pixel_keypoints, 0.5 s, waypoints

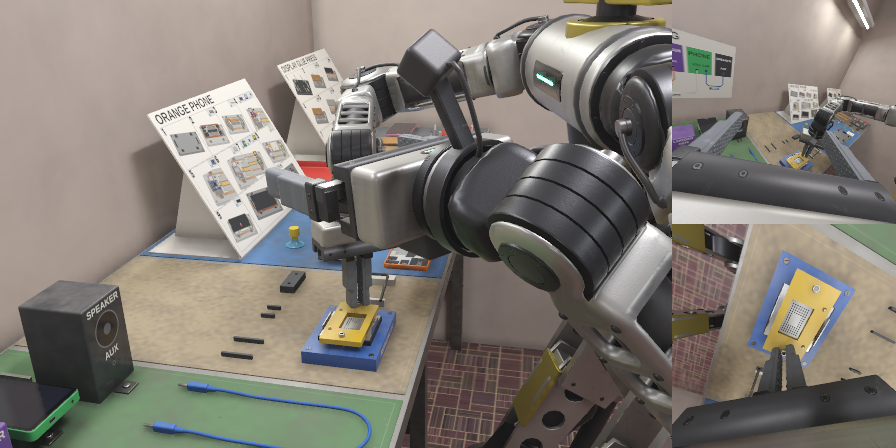R 31 103 920, 5 94 35, -93 17 -33, 7. L 10 -46 504, -51 -21 83, 85 -27 45, 110. Base. Camera 466, -5 -94 -35

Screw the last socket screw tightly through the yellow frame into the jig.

R517488499525611487515605511 L613449500 B500500500
